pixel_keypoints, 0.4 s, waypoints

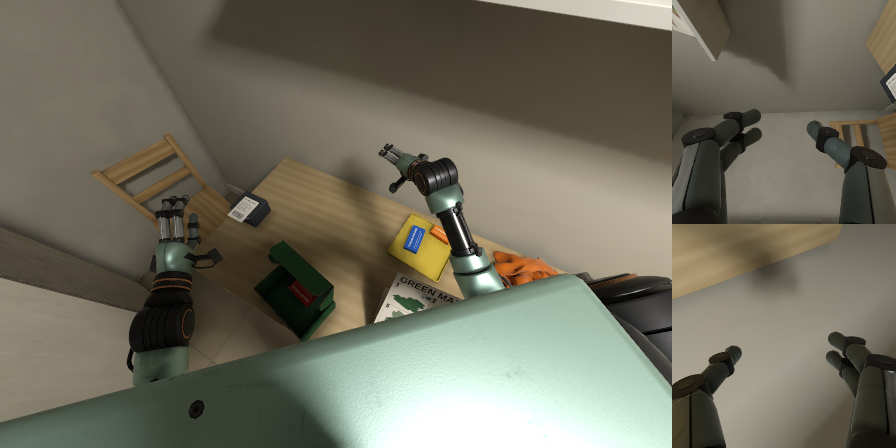R 193 -194 720, -12 -38 92, -76 -56 -33, 96, tips 0 -57 146, 12 56 147, -12 56 147. L -327 -28 495, -17 -86 49, -11 51 86, 50, tips 0 34 146, 12 -33 146, -12 -33 146. Base. Camera 858, 0 -52 -85

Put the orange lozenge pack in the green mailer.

R590447639592466606565435656t500500500i500500500m500500500 L341556500359493505342463494i500500500m500500500 B500500500
